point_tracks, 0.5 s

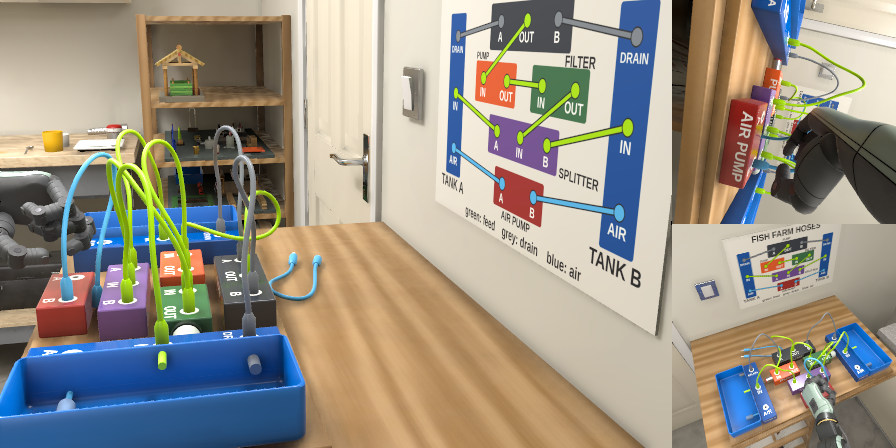R -340 39 890, 63 56 -54, 76 -29 58, 6, tips 22 39 128, 24 75 130, 8 52 89, -14 48 79. Base. Camera 371, 0 -97 -25
0: (19.9, 201.9, 0.955)
1: (48.0, 258.2, 0.883)
2: (68.6, 251.5, 0.898)
3: (0.022, 0.039, 0.128)
4: (0.024, 0.075, 0.130)
5: (0.008, 0.052, 0.089)
6: (-0.014, 0.048, 0.079)
base: (0.000, 0.000, 0.000)

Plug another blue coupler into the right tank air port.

0: (6.6, 191.0, 0.994)
1: (32.0, 244.2, 0.922)
2: (52.4, 237.9, 0.937)
4: (0.023, 0.076, 0.130)
6: (-0.014, 0.049, 0.079)
